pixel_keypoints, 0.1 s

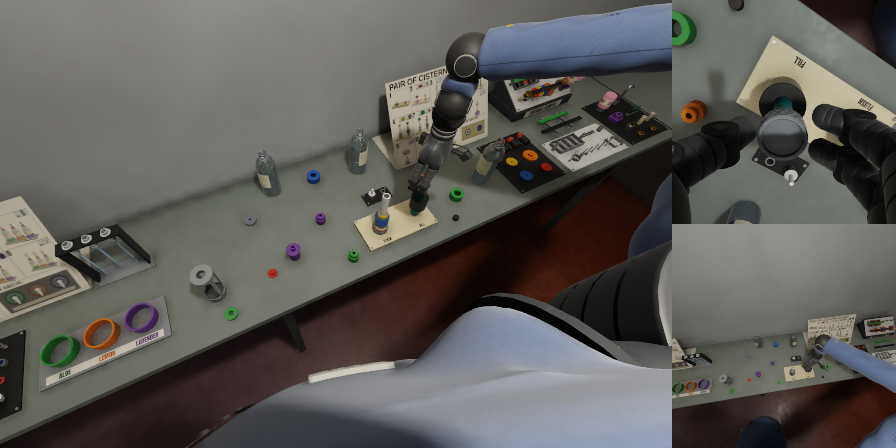R 258 -124 927, 0 54 84, -60 67 -43, 42, tips 0 -33 177, 15 31 178, -15 32 178. Base. Head -21 57. Camera 891, 0 -54 -84

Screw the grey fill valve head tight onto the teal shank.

R599389500589421505586449494t500500500i500500500m500500500 B500500500 E501500
